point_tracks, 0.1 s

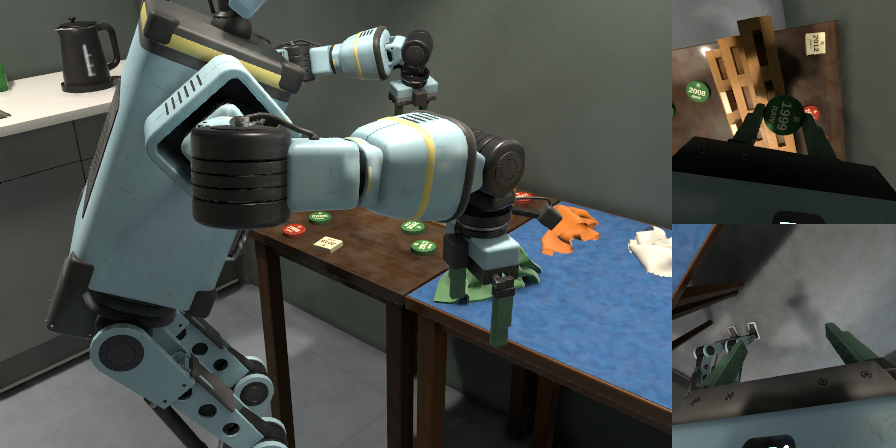R 185 115 893, 4 91 42, 27 39 -88, 110. L 188 -254 1738, -3 78 63, 93 -21 30, 53. Base. Camera 1442, -4 -91 -42
0: (480.6, 227.8, 0.843)
1: (455.1, 286.7, 0.951)
2: (499.7, 337.1, 0.836)
10: (413.0, 81.2, 1.662)
11: (421.1, 121.4, 1.749)
12: (395.5, 126.3, 1.727)
base: (0.000, 0.000, 0.000)

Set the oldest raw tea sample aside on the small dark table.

0: (480.6, 227.7, 0.843)
1: (455.1, 286.8, 0.951)
2: (499.7, 337.0, 0.836)
10: (404.7, 81.4, 1.607)
11: (410.9, 123.6, 1.692)
12: (390.1, 129.1, 1.667)
